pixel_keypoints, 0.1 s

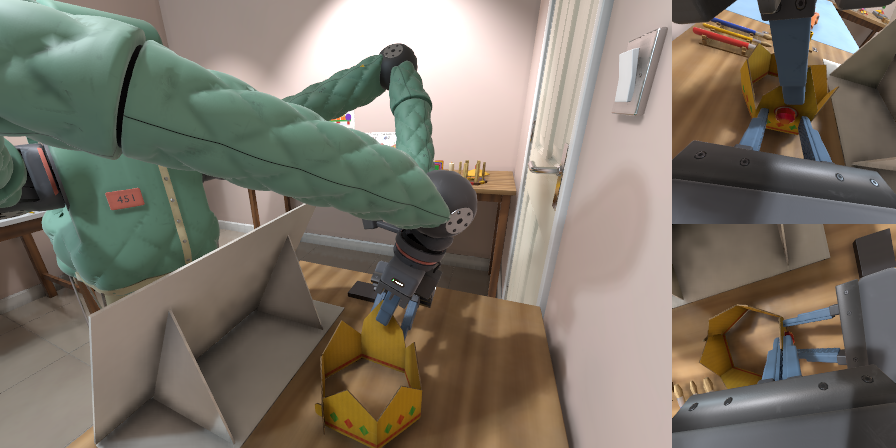R 81 148 493, -26 84 48, 49 -32 81, 1. L 88 185 523, -42 75 -51, -87 -18 45, 43. Base. Camera 423, -6 -94 -35

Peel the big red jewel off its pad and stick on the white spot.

R576549498543648476554621524 L570571501531647504569668498 B500500500
